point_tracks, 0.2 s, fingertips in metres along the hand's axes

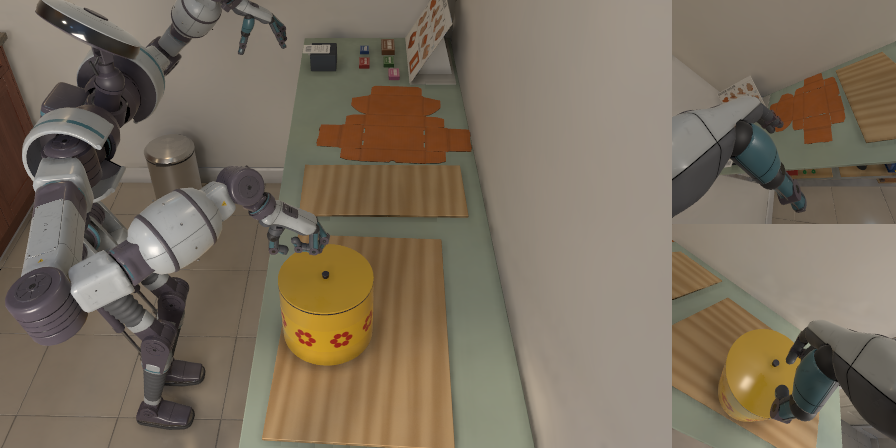R -89 71 1560, -1 75 66, 100 1 0, 27, tips 24 25 135, 25 90 136, 9 55 90. L -247 -595 2203, 2 75 66, -95 23 -23, 119, tips 21 14 152, 30 -130 154, 6 -130 154. Base. Camera 1373, -2 -75 -66
0: (295.6, 214.5, 1.481)
1: (287.5, 253.0, 1.560)
2: (307.1, 253.1, 1.560)
3 thumb: (0.024, 0.025, 0.135)
4 index: (0.025, 0.090, 0.136)
5 middle: (0.009, 0.055, 0.090)
10: (257.5, 10.9, 2.124)
11: (240.8, 48.9, 2.187)
12: (281.1, 41.9, 2.219)
13 thumb: (0.021, 0.014, 0.152)
14 index: (0.030, -0.130, 0.154)
15 middle: (0.006, -0.130, 0.154)
base: (0.000, 0.000, 0.000)

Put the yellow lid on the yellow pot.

0: (278.3, 213.0, 1.478)
1: (269.6, 251.5, 1.557)
2: (291.2, 251.7, 1.557)
3 thumb: (0.024, 0.022, 0.136)
4 index: (0.025, 0.093, 0.136)
5 middle: (0.009, 0.055, 0.092)
10: (257.4, 10.9, 2.124)
11: (240.7, 48.9, 2.187)
12: (281.0, 41.8, 2.219)
